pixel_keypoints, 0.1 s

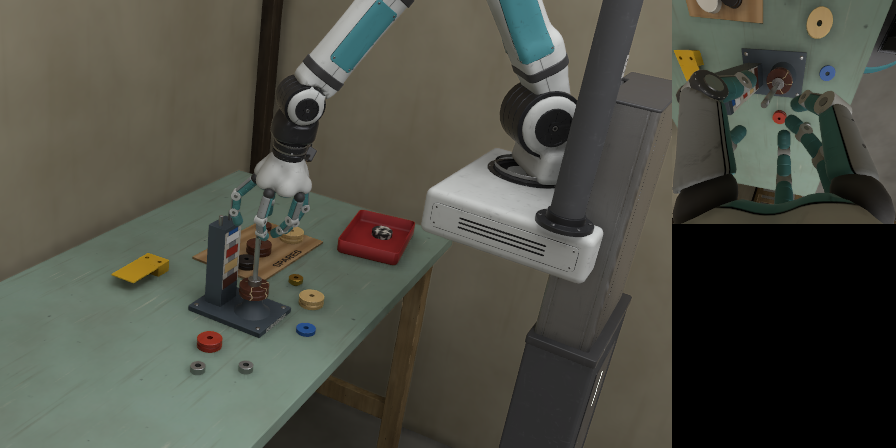R -116 6 1381, -23 84 49, 18 54 -82, 48, tips 0 -61 147, 25 -8 147, 5 7 147, -16 22 147, -59 -19 147. Camera 789, 12 -90 -41

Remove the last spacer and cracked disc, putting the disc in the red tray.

R447423503432493504438526501t500500500i500500500m500500500r500500500l500500500
